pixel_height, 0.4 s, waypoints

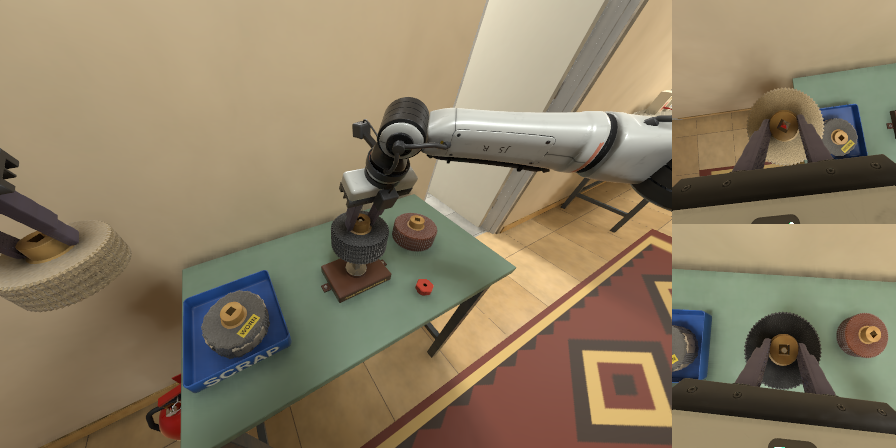R 58 343 402, -13 93 34, 93 0 36, 45. L -422 230 227, -17 93 33, 89 0 46, 45. Base. Head -7 41. Camera 553, 0 66 75, 100 0 0

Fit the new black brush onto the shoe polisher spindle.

R357244132500500500490 L042240323500501500491 B500500500 E499500
